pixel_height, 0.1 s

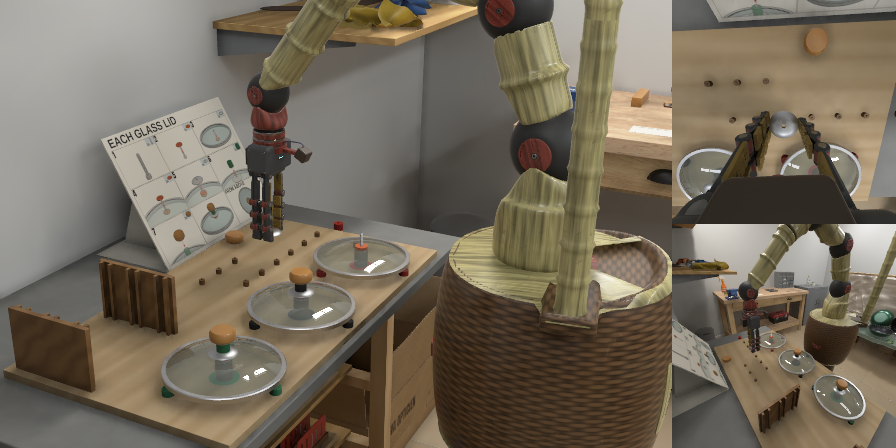R -129 673 1698, -1 100 0, 46 0 89, 45. Base. Camera 772, 0 37 93, 100 -1 0

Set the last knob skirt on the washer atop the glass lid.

R295218114500500499496 B500500500
